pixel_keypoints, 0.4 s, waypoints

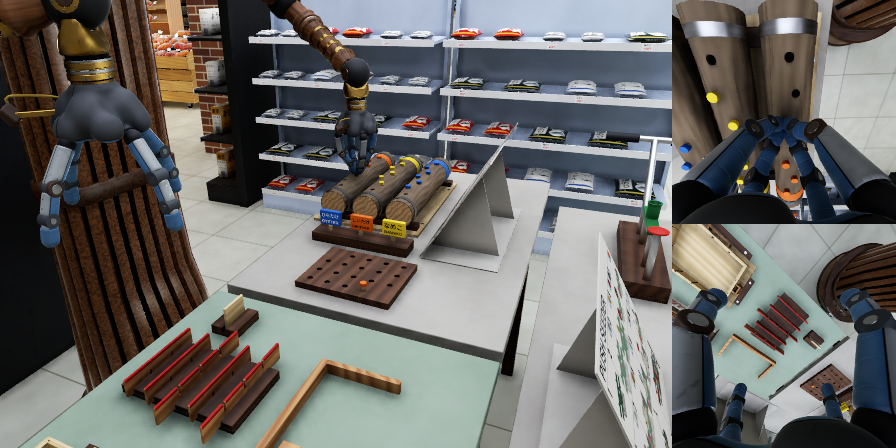R -320 -27 762, 2 91 41, 48 -37 79, 195, tips 0 -110 179, 109 0 179, 0 109 179, -109 0 179. L 64 -174 1593, 3 91 41, -95 15 -27, 1, tips 0 10 181, 10 0 181, -1 -11 181, -11 0 181. Base. Camera 621, -2 -91 -41

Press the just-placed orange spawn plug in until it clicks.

R267352500 L519362502517419503522419501t500486492i479500488m501521488r519500489 B500500500
